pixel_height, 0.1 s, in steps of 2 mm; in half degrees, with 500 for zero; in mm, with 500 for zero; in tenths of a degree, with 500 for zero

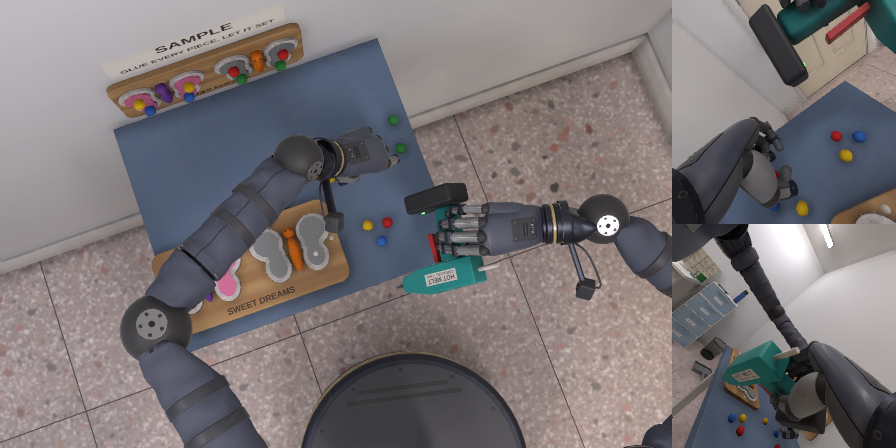R 174 1219 150, -72 69 7, -69 -69 -22, 22, tips 16 26 125, 22 64 125, 4 63 125, -12 62 122, -28 60 109. L 46 1330 278, 0 100 0, -94 0 -34, 13, tips 17 -27 106, 17 -67 108, 7 -44 74, -10 -40 66, -21 -39 60. Base. Camera 2164, 0 99 14, 100 0 0

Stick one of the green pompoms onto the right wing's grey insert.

R452240473500500500485t499534487i499484494m500492496r500495498l500498499 L384155415501500500500t500501500i500500500m500500500r500500499l500500500 B500500500
